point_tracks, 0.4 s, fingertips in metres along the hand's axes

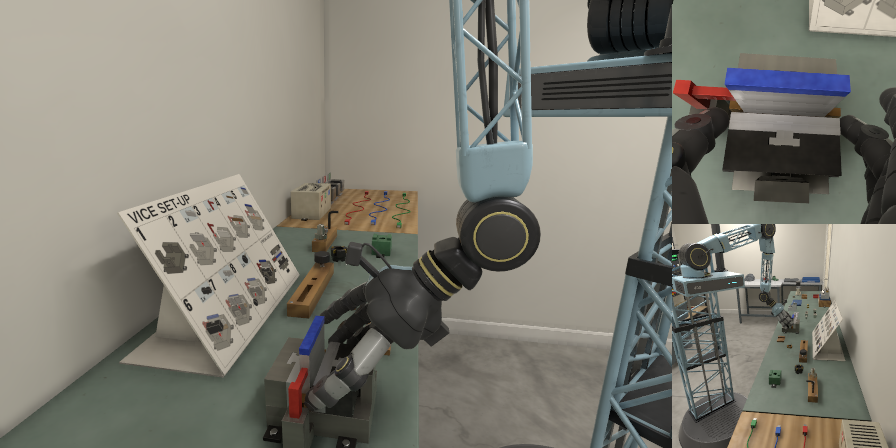R -6 189 536, -68 67 31, 18 -26 95, 104, tips 0 -65 177, 30 95 177, 0 62 178, -30 94 176. Base. Camera 401, 0 -96 -26
0: (394.4, 308.8, 0.499)
1: (321.0, 390.9, 0.477)
2: (338.8, 337.0, 0.595)
3 thumb: (0.000, -0.065, 0.177)
4 index: (0.030, 0.095, 0.177)
5 middle: (0.000, 0.062, 0.178)
6 ring: (-0.030, 0.094, 0.176)
base: (0.000, 0.000, 0.000)

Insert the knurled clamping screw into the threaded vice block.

0: (399.4, 274.1, 0.505)
1: (328.4, 355.3, 0.483)
2: (344.7, 308.5, 0.602)
3 thumb: (0.000, -0.070, 0.176)
4 index: (0.030, 0.125, 0.157)
5 middle: (0.000, 0.055, 0.178)
6 ring: (-0.030, 0.124, 0.157)
